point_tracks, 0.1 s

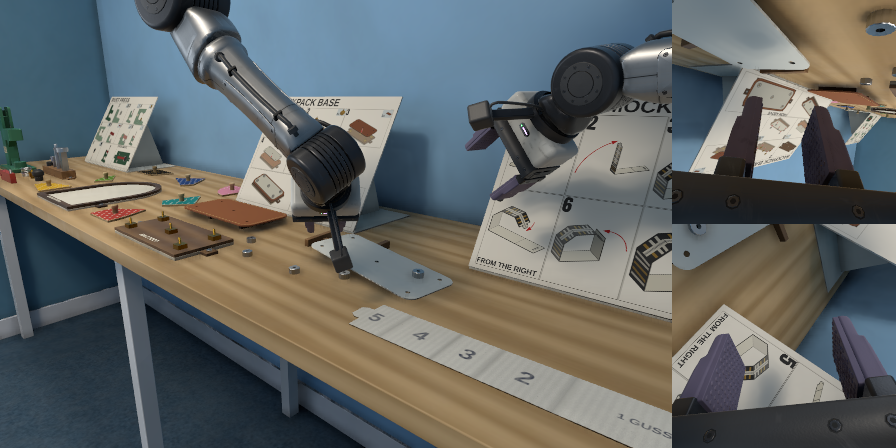R 218 -79 640, -38 44 81, -34 -88 32, 70. L -17 -8 725, -3 37 93, -100 2 -4, 34. Base. Camera 275, -1 -96 -27
0: (559.2, 110.4, 0.542)
1: (506.6, 193.8, 0.625)
2: (477.8, 139.1, 0.654)
10: (324.7, 183.2, 0.613)
11: (306.8, 218.0, 0.724)
12: (341.2, 217.4, 0.726)
base: (0.000, 0.000, 0.000)

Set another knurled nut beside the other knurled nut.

0: (558.7, 110.4, 0.542)
1: (506.1, 193.9, 0.625)
2: (477.3, 139.2, 0.654)
10: (351.3, 184.1, 0.590)
11: (337.4, 219.3, 0.703)
12: (372.9, 220.0, 0.698)
